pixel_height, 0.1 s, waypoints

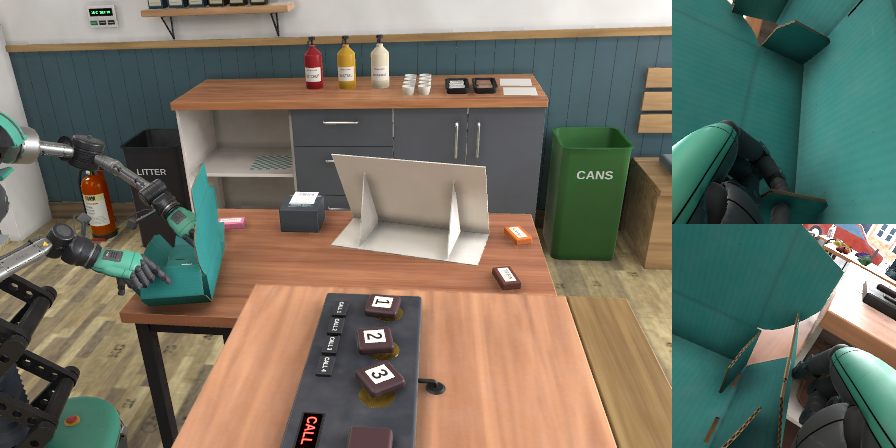R -489 728 1241, 22 94 24, 98 -22 -2, 74, tips 15 -13 122, 14 108 123, 6 44 75, -10 40 67, -21 39 60. L -408 781 1500, 49 87 7, -49 21 85, 0, tips 13 -35 106, 20 -49 107, 6 -46 60, -10 -43 56, -22 -42 51. Base. Camera 814, -2 43 90, 100 5 0

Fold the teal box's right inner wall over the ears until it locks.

R139283084498507490498t500500500i502496502m500500500r500500500l500500500 L203260008499502504500t507487491i504518485m500501502r500500500l501500500 B500500500
